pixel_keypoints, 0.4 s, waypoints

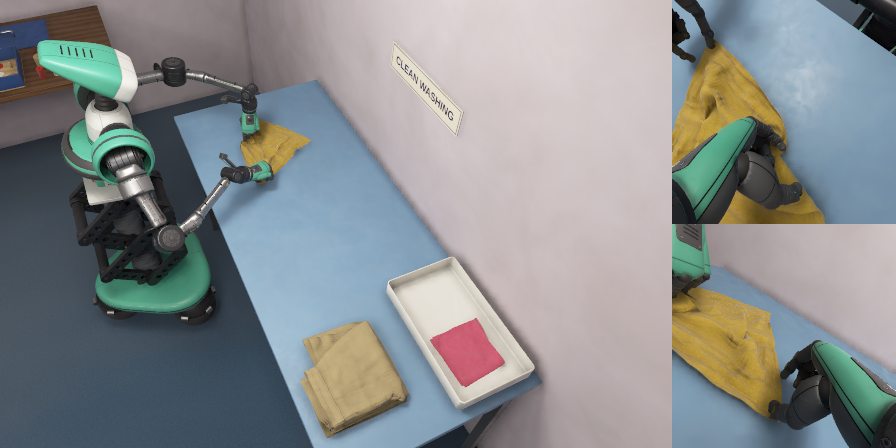R -292 -192 2086, 11 32 94, 79 -60 12, 20, tips 15 22 124, 15 71 125, 6 43 74, -10 40 66, -22 39 59. L -404 -402 2237, -30 14 94, -16 -98 9, 32, tips 15 -14 124, 15 -79 126, 6 -43 75, -10 -40 66, -21 -39 60. Base. Camera 2320, 2 -63 -77

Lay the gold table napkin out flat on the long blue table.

R421409500423435500433423501t500497500i500500501m500500499r500500500l500500499 L411350501t500500500i500500500m500500500r500500500l500501500 B500500500
